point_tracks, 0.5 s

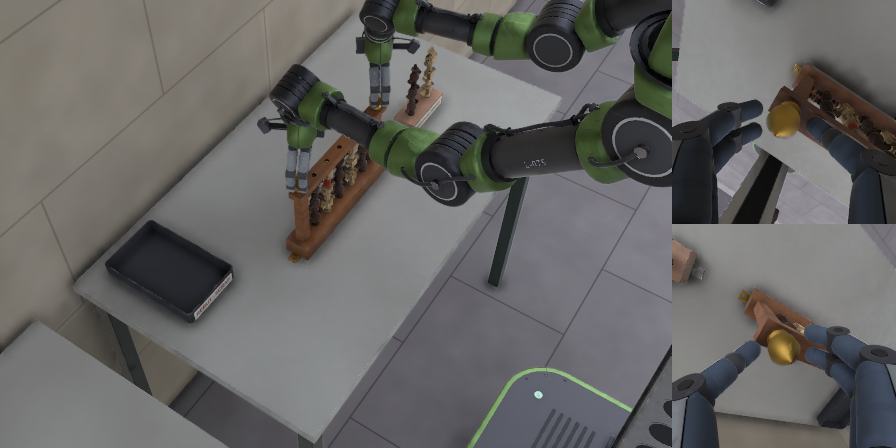R 89 -273 1820, 1 81 58, 6 58 -81, 40, tips 0 -30 145, 12 26 146, -12 26 146. L -69 -89 1677, -5 81 58, 15 -57 81, 39, tips 0 29 145, 12 -27 147, -12 -27 146. Base. Camera 1481, 0 -62 -78
0: (377.3, 42.2, 1.750)
1: (375.1, 88.6, 1.844)
2: (377.9, 101.4, 1.796)
3: (0.000, -0.030, 0.145)
4: (0.012, 0.026, 0.146)
5: (-0.012, 0.026, 0.146)
10: (301.7, 124.0, 1.607)
11: (302.8, 169.8, 1.701)
12: (297.2, 185.8, 1.653)
13: (0.000, 0.029, 0.145)
14: (0.012, -0.027, 0.147)
15: (-0.012, -0.027, 0.146)
base: (0.000, 0.000, 0.000)

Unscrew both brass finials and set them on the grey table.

0: (394.2, 50.1, 1.735)
1: (390.0, 95.4, 1.831)
2: (364.3, 95.9, 1.807)
3: (0.000, -0.030, 0.146)
4: (0.012, 0.028, 0.146)
5: (-0.012, 0.028, 0.147)
10: (316.5, 135.4, 1.588)
11: (316.1, 179.8, 1.684)
12: (286.0, 176.4, 1.668)
13: (0.000, 0.030, 0.146)
14: (0.012, -0.028, 0.147)
15: (-0.012, -0.029, 0.146)
